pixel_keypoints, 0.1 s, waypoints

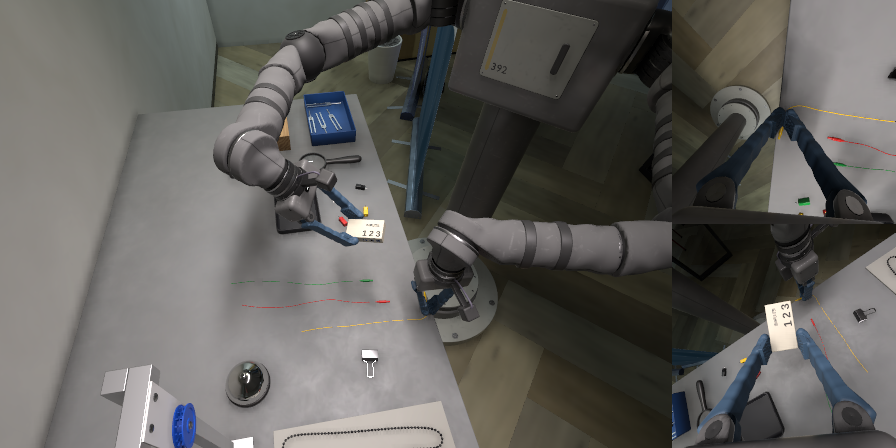R 29 6 718, 67 46 59, -21 87 -44, 38. L 201 180 806, 0 62 78, -99 9 -7, 0. Camera 756, 0 -62 -78

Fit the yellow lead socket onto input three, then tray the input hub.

R470457500515497488513510512 L602576508584618507596616508
